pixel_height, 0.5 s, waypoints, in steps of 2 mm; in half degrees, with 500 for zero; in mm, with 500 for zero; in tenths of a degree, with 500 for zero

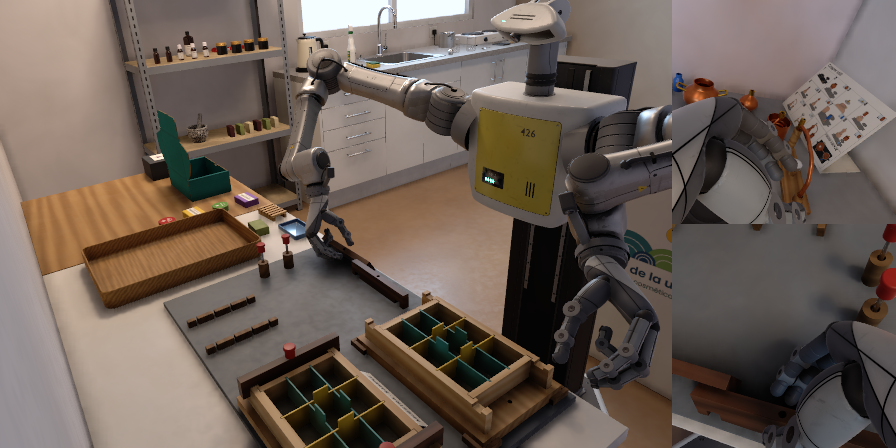R -19 618 1136, 67 72 -17, -69 53 -48, 28, tips 15 29 134, 25 72 135, 7 73 135, -11 44 71. L 269 428 469, -68 58 -45, -55 0 83, 30, tips 15 -28 134, 26 -73 135, 7 -74 136, -11 -43 71. Base. Camera 1449, -3 43 90, 100 6 0

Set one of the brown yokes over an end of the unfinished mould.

R343249412500500500498t500500500i500498500m500498500r500500500 L580362511500500500499t500500500r500500499 B500500500
